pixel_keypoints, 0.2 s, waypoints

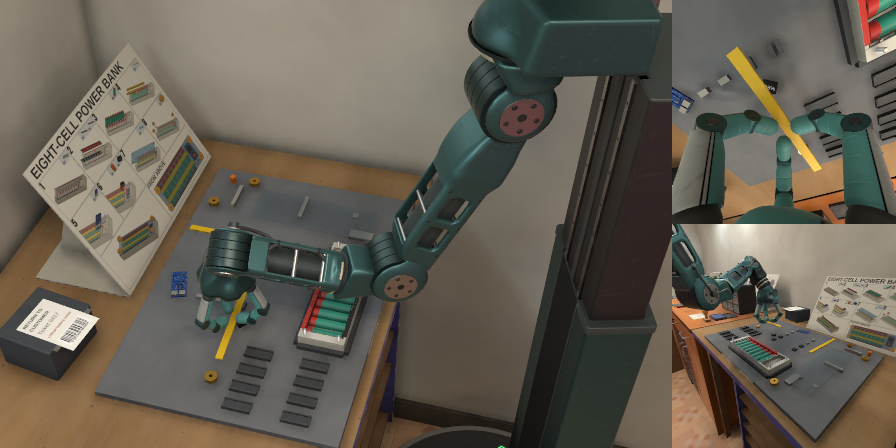R -179 164 1583, 0 73 68, 30 65 -70, 16, tips 0 -16 135, 15 9 136, -14 8 135. Base. Camera 1267, 0 -73 -68

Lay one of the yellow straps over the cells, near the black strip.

R422556510426622507428635513t500501499i497498498m502499498 B500500500
